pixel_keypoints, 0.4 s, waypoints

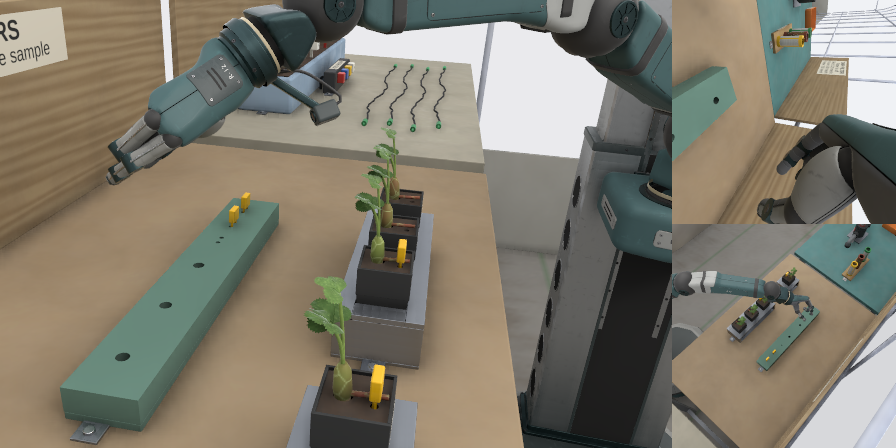R -191 -55 574, -73 48 49, -32 39 -86, 19, tips 15 23 124, 16 70 125, 6 44 74. Base. Camera 1199, 5 -91 -41

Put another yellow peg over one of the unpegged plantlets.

R379300500310402497288418504t500500500i500500500m500500499 B400499517
